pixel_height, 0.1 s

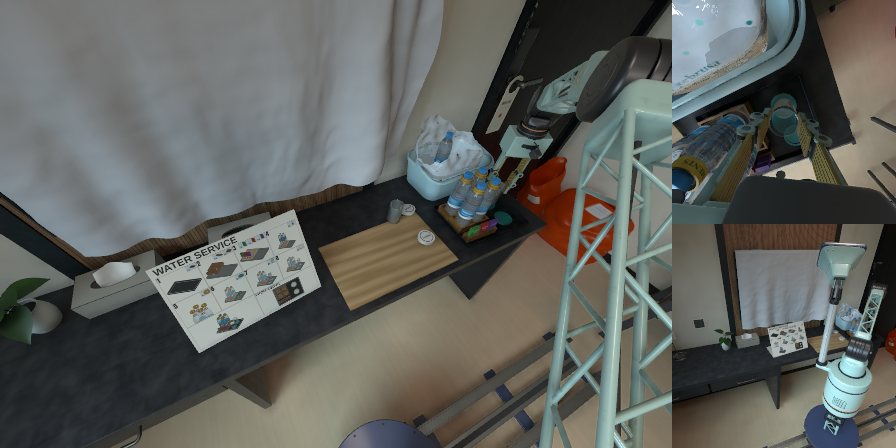R 654 710 809, 0 100 0, 99 0 -13, 52. Base. Camera 820, 0 76 65, 100 0 0

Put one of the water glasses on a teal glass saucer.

R496186106500500500497 B500500500
